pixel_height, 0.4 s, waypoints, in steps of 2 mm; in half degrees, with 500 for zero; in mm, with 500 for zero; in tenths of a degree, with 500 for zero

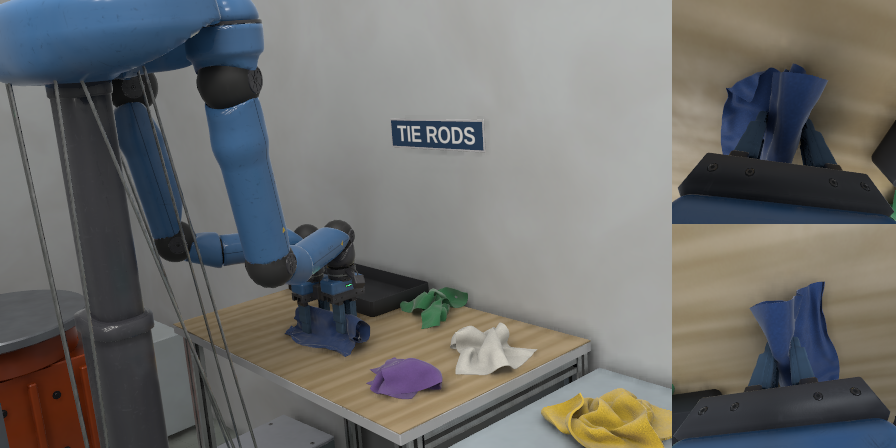R -36 642 1770, 0 100 0, -80 0 -60, 20. L -113 668 1870, 0 100 0, 80 0 60, 47. Base. Camera 1544, -2 22 98, 100 9 0

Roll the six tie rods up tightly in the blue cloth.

R345325451500500500496 L315324438500500500492 B500500500
